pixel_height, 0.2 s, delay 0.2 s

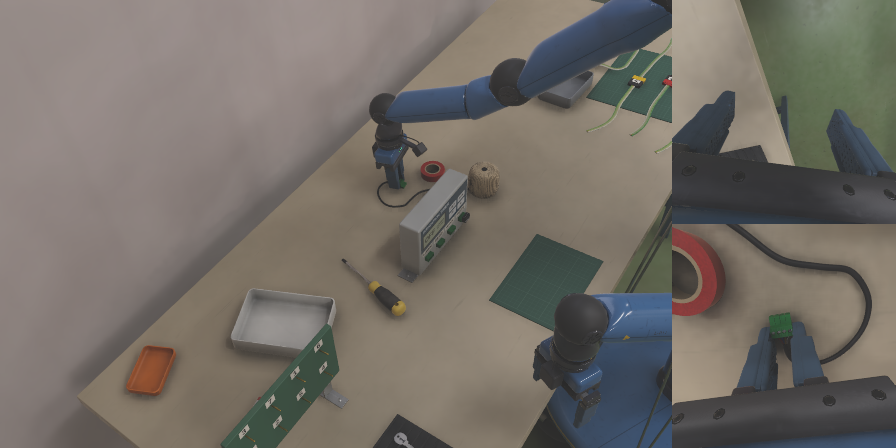R 28 1203 1300, 7 100 -4, -45 0 -89, 19. L 273 1086 601, 0 100 0, 46 0 -89, 94. Base. Camera 1218, -8 72 69, 99 11 0

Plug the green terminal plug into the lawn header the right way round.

R399167059500488499481 L560395131 B500500500
